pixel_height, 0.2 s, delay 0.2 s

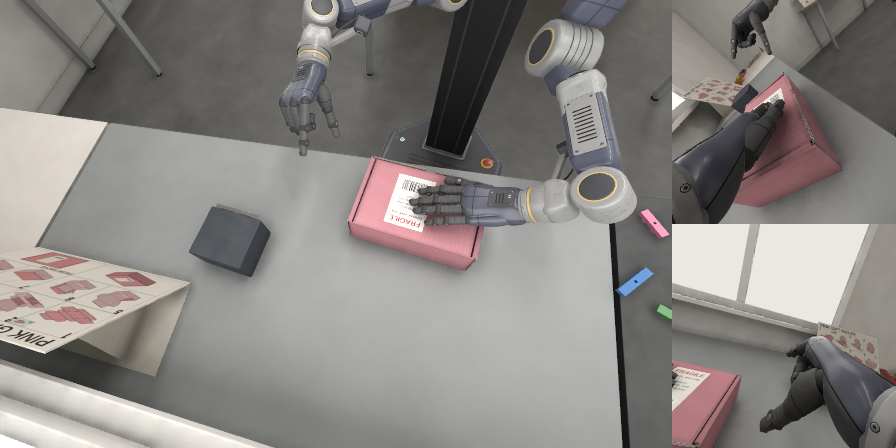R -90 513 384, 14 74 -66, -45 -55 -71, 71, tips 15 -13 123, 15 104 124, 7 44 74, -10 40 66, -21 39 59. L 185 640 269, -21 98 3, 93 21 -29, 31, tips 56 -104 74, 27 -144 96, 0 -155 100, -17 -145 97, -39 -123 85. Base. Camera 682, -11 92 38, 99 11 0

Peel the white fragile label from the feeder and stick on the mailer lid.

R306142171506500497499t500500500i500502500m500500500l500500500 L458210058500501495497t500500500i500502502m510506506r500501501l500500501 B500500500
